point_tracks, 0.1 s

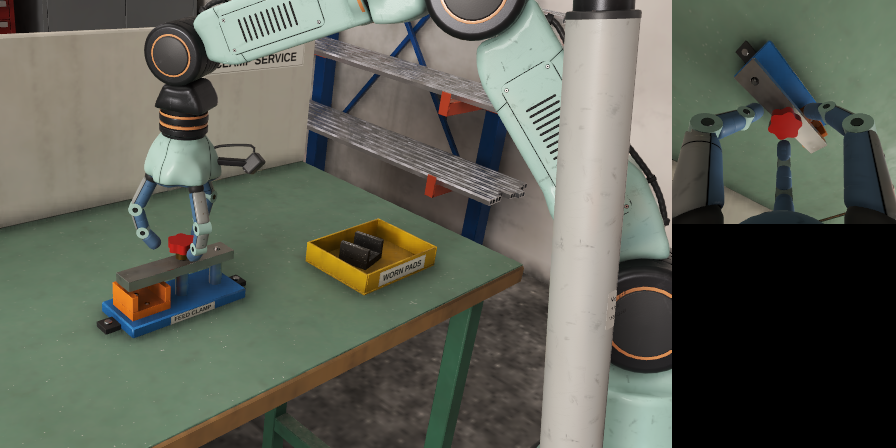R -205 21 957, -10 90 41, -41 34 -84, 54, tips 0 -35 146, 30 17 146, -30 17 146. Base. Camera 536, 11 -90 -42
0: (182.4, 153.8, 0.907)
1: (197.0, 229.3, 0.988)
2: (164.0, 249.1, 0.926)
3: (0.000, -0.035, 0.146)
4: (0.030, 0.017, 0.146)
5: (-0.030, 0.017, 0.146)
base: (0.000, 0.000, 0.000)

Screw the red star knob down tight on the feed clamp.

0: (182.7, 153.6, 0.908)
1: (185.1, 227.2, 0.991)
2: (176.6, 251.3, 0.923)
3: (0.000, -0.036, 0.146)
5: (-0.030, 0.018, 0.146)
